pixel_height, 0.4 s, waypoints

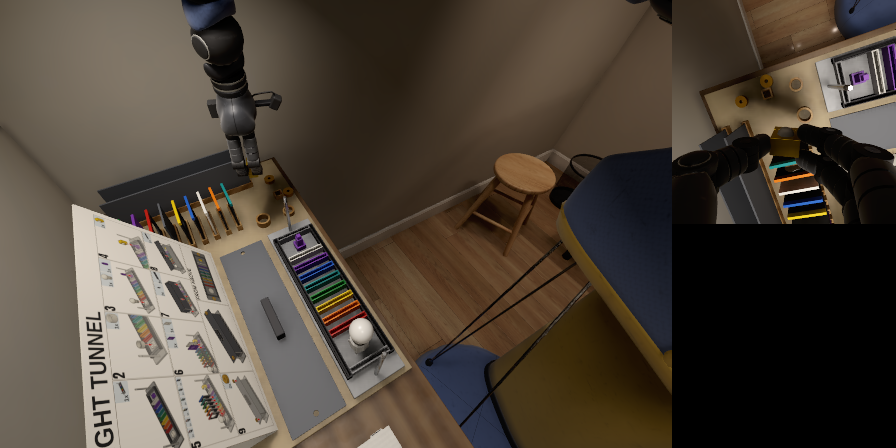R -190 461 554, -3 99 11, 15 11 -98, 26, tips 0 -25 176, 15 24 178, -15 24 178. Base. Camera 663, 1 78 62, 100 -1 0

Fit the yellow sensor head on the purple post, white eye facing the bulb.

R267173206500563499485t500510497i500491497m500492498 B500500500
